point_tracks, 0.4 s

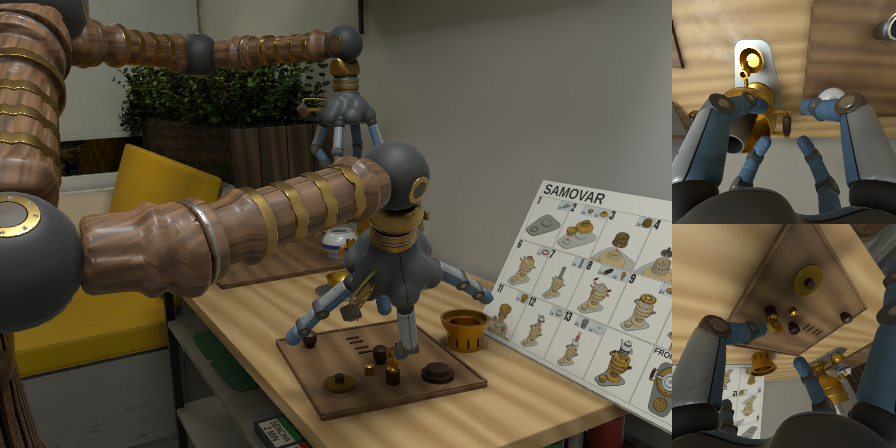R 82 148 924, 5 73 68, -22 -66 72, 62, tips 0 -46 179, 146 0 157, 0 35 179, -146 0 157. L 30 -123 1441, 4 98 22, -95 -3 32, 68, tips 0 44 179, 44 0 179, -1 -44 179, -44 0 178. Base. Camera 451, -4 -98 -22
0: (391.6, 268.1, 0.842)
1: (398.5, 345.1, 0.895)
2: (382.7, 302.3, 0.954)
3: (0.000, -0.046, 0.179)
4: (0.146, 0.000, 0.157)
5: (0.000, 0.035, 0.179)
6: (-0.146, 0.000, 0.157)
10: (346.2, 117.1, 1.415)
11: (330.0, 169.5, 1.455)
12: (366.4, 169.7, 1.427)
13: (0.000, 0.044, 0.179)
14: (0.044, 0.000, 0.179)
15: (-0.001, -0.044, 0.179)
16: (-0.044, 0.000, 0.178)
base: (0.000, 0.000, 0.000)

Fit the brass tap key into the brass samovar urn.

0: (391.6, 278.4, 0.840)
1: (396.8, 349.6, 0.900)
2: (384.5, 315.8, 0.946)
3: (0.000, -0.032, 0.179)
4: (0.145, 0.000, 0.158)
5: (0.000, 0.028, 0.178)
6: (-0.145, 0.000, 0.158)
10: (314.9, 131.6, 1.477)
11: (299.7, 181.4, 1.516)
12: (334.4, 182.1, 1.488)
14: (0.045, 0.000, 0.179)
15: (0.000, -0.045, 0.179)
